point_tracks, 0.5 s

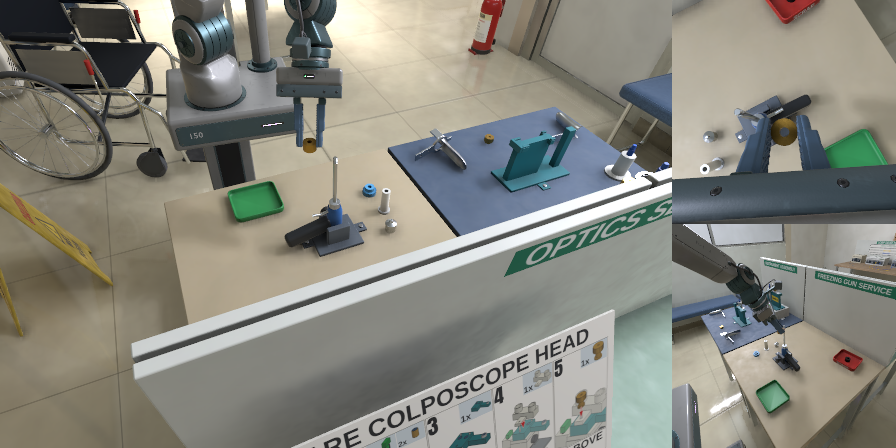R -47 -150 763, -3 96 27, -100 -3 0, 24. Base. Camera 676, 1 -69 -72
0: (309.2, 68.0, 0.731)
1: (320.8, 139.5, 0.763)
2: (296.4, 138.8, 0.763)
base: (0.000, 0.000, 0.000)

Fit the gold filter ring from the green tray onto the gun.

0: (331.8, 66.9, 0.703)
1: (339.8, 140.5, 0.737)
2: (328.2, 140.9, 0.735)
